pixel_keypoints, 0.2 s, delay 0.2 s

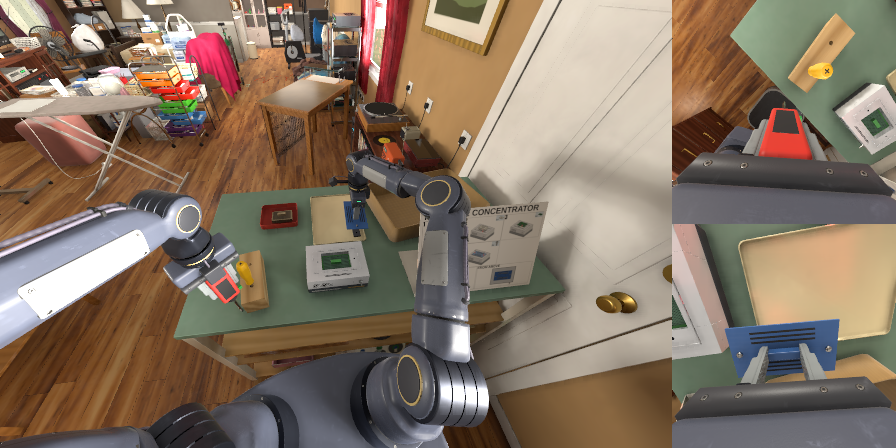R 75 -48 877, 0 67 74, -6 -74 67, 43. L -253 137 499, 0 68 74, 66 -56 51, 42. Base. Camera 737, 0 -68 -74

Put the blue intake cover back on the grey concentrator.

R518447460515491468517477460 L362543498396579492377601506 B500500500
